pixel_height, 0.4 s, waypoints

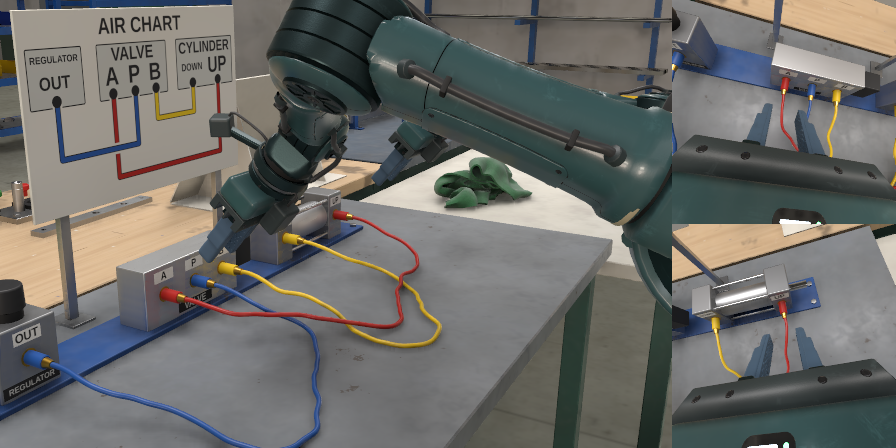R 85 298 1295, -55 77 32, 50 0 86, 33. L -140 299 911, -56 76 33, 51 0 86, 33. Base. Camera 433, 0 29 96, 100 0 0

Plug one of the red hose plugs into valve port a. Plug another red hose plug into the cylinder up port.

R400162158499500500500 L238230157500500500500 B500500500
